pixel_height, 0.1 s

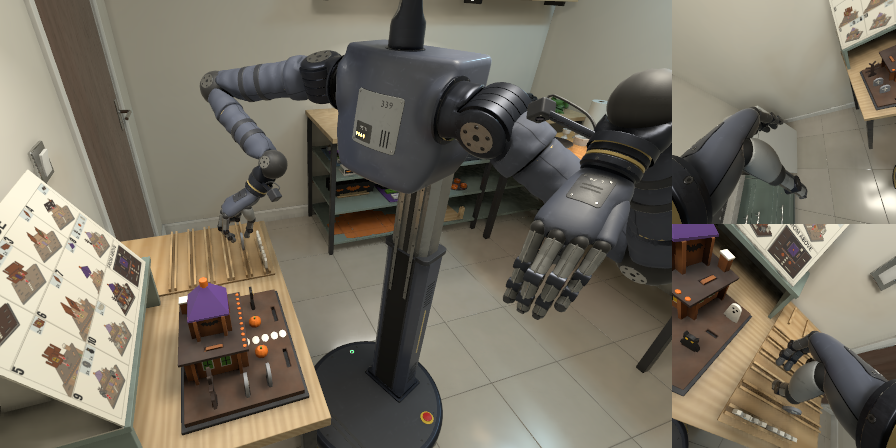R -245 582 849, -2 100 8, -94 0 -34, 22, tips 15 28 125, 24 65 125, 6 65 125, -10 41 66, -21 40 59. L 258 294 358, 0 100 0, 74 0 68, 96, tips 15 12 123, 21 -106 124, 4 -106 125, -13 -107 122, -28 -104 102. Base. Camera 731, 2 54 84, 100 -3 0

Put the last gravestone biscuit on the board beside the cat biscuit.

R239228129495501499501t500500500i500500500r500500500l500500500 L537274438500500500500 B500500500
